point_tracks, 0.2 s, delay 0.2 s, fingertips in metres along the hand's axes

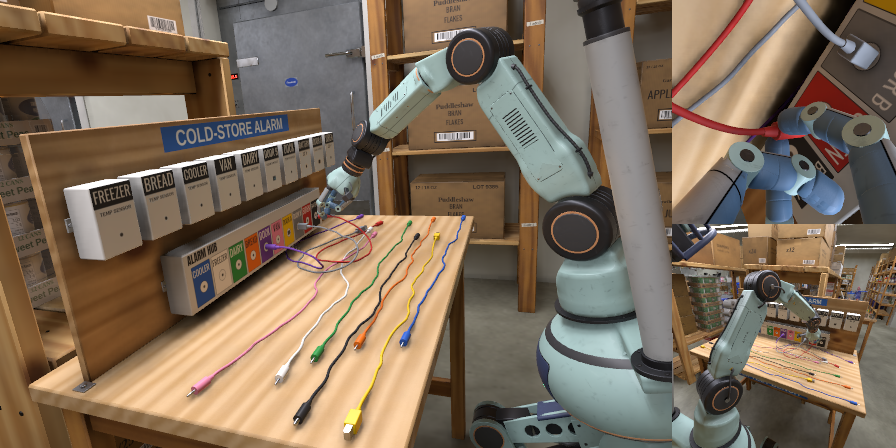R -29 -26 1239, -46 77 44, -80 -58 17, 18, tips 0 29 102, 11 -2 141, -10 0 141. Base. Camera 371, -8 -96 -26
0: (344.8, 178.9, 1.187)
1: (329.9, 217.6, 1.236)
2: (319.3, 210.0, 1.243)
3 thumb: (0.000, 0.029, 0.102)
4 index: (0.011, -0.002, 0.141)
5 middle: (-0.010, 0.000, 0.141)
base: (0.000, 0.000, 0.000)

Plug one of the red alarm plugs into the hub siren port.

0: (337.6, 183.2, 1.185)
1: (323.8, 222.1, 1.235)
2: (312.1, 213.4, 1.243)
4 index: (-0.013, -0.006, 0.125)
5 middle: (0.014, -0.004, 0.125)
